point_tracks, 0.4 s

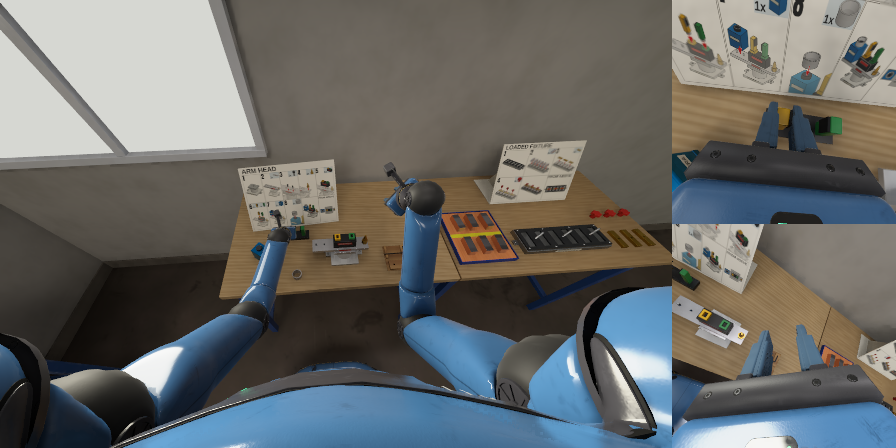R 179 -86 698, -4 -14 99, 67 -73 -7, 35. L -220 24 1024, -6 -14 99, 100 -7 6, 19. Base. Camera 893, 0 -60 -80
0: (406.4, 196.3, 0.579)
1: (386.5, 202.0, 0.700)
2: (398.7, 188.9, 0.696)
10: (282.4, 233.1, 0.905)
11: (291.1, 228.1, 1.025)
12: (282.5, 228.7, 1.022)
base: (0.000, 0.000, 0.000)

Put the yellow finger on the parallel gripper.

0: (406.4, 196.3, 0.579)
1: (386.5, 202.1, 0.700)
2: (398.7, 188.9, 0.696)
10: (282.8, 229.4, 0.852)
11: (290.6, 224.6, 0.971)
12: (284.2, 225.0, 0.970)
